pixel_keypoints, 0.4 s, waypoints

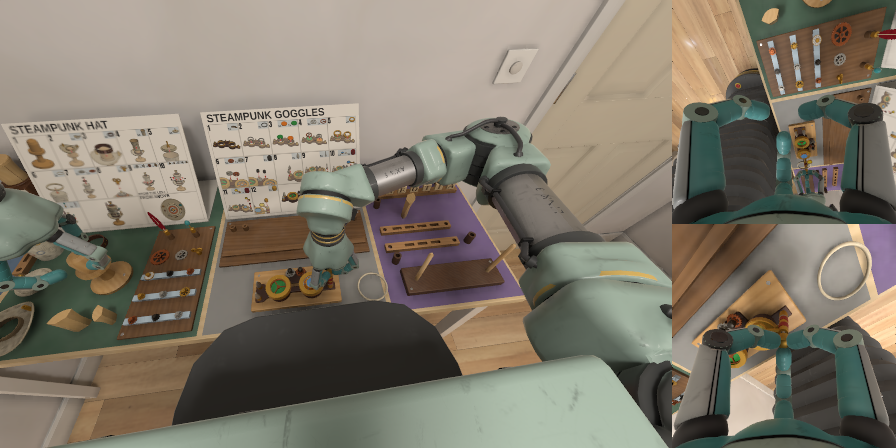R -14 109 544, 0 62 79, 50 68 -53, 9, tips 0 -13 132, 11 6 132, -11 6 132. L -413 67 396, 0 61 79, -42 -72 56, 36, tips 0 26 132, 23 -13 132, -23 -13 133. Base. Head -8 52. Camera 1389, 0 -61 -79

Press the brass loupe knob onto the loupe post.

R491534528491570518495581528t500512491i485490486m516490487 L169491502250542498245579504t500499500i500500500m501500500 B500499500
